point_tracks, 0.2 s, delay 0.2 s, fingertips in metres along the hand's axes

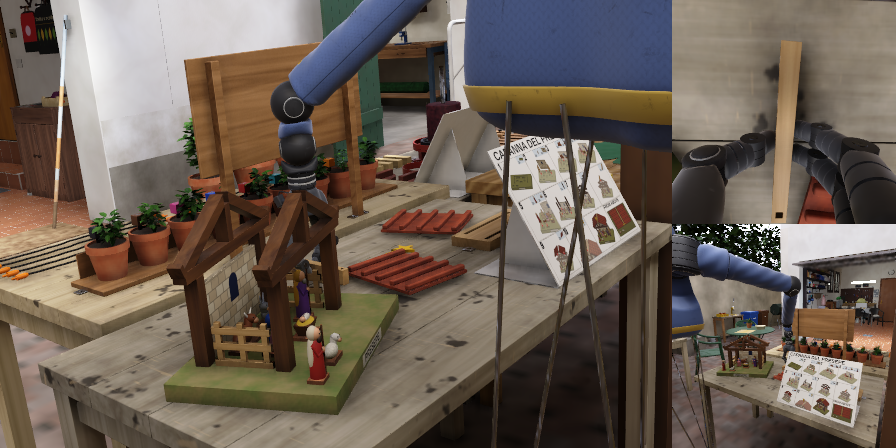R -52 92 1657, 11 95 28, 68 -28 68, 12, tips 0 -18 175, 15 16 178, -15 16 178. Base. Camera 554, -9 -96 -26
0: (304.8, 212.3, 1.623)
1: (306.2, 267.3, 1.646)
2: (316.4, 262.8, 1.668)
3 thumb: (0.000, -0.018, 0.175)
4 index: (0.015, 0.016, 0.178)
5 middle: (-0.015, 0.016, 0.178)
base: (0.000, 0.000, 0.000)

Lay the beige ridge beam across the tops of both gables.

0: (304.0, 204.2, 1.618)
1: (307.4, 258.7, 1.645)
2: (313.8, 255.8, 1.659)
3 thumb: (0.000, 0.009, 0.161)
4 index: (0.015, -0.006, 0.167)
5 middle: (-0.015, -0.008, 0.167)
